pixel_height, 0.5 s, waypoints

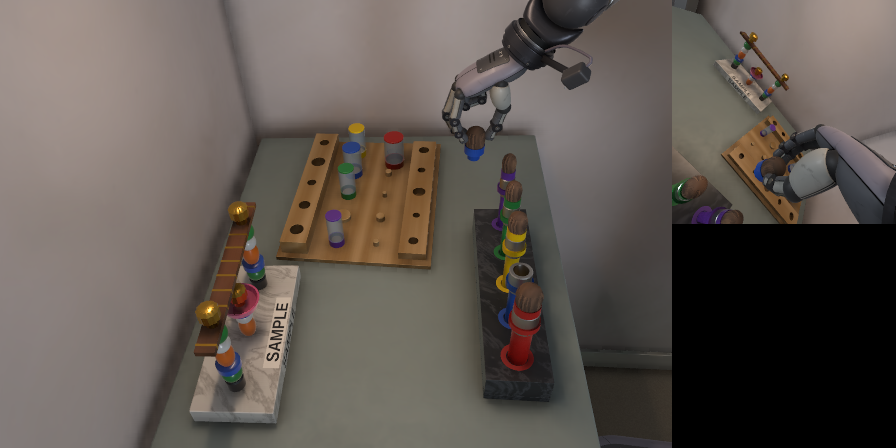R 141 461 647, 0 100 1, -99 0 13, 20, tips 13 22 104, 20 55 105, 6 55 105, -9 36 47. Base. Camera 687, -7 68 73, 99 10 0

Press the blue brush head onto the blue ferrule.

R518188243500479500485t501511497i499494498m500494498r500500500 B500500500
